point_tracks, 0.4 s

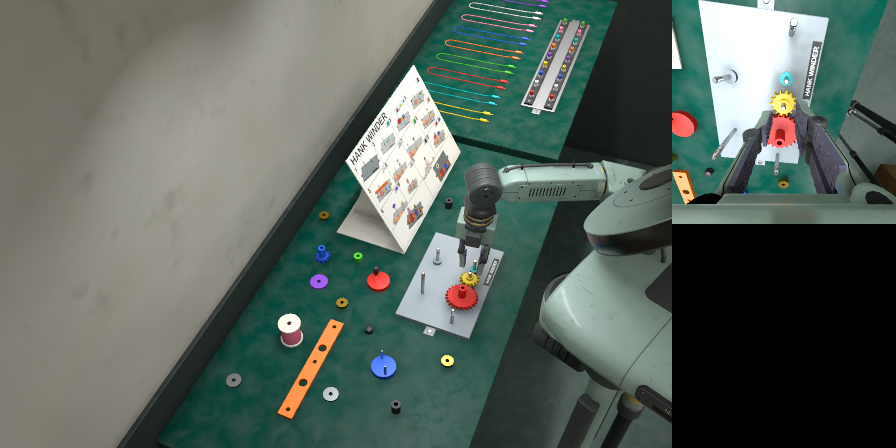R 316 87 1636, 5 69 72, 94 21 -26, 29. Base. Camera 1361, -6 -68 -73
0: (476.1, 225.2, 1.549)
1: (460.6, 258.2, 1.643)
2: (481.6, 262.9, 1.630)
base: (0.000, 0.000, 0.000)

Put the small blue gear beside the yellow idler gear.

0: (475.9, 225.4, 1.548)
1: (460.5, 258.4, 1.642)
2: (481.5, 263.1, 1.629)
base: (-0.009, 0.055, -0.074)
